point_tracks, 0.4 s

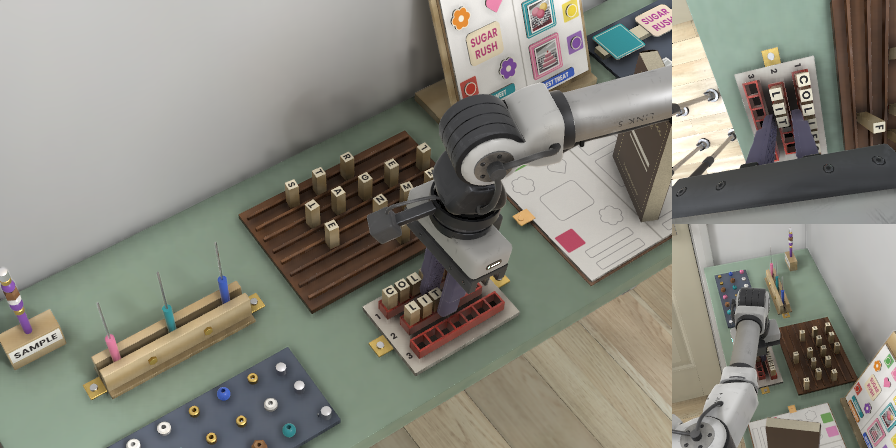R 109 74 1179, -10 67 74, -55 -65 52, 21. Camera 1769, -2 -61 -79
0: (459.7, 216.0, 1.091)
1: (450.3, 306.3, 1.168)
2: (427.2, 279.7, 1.189)

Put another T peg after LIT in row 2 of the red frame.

0: (460.7, 207.2, 1.080)
1: (450.5, 298.2, 1.158)
2: (428.4, 272.9, 1.178)
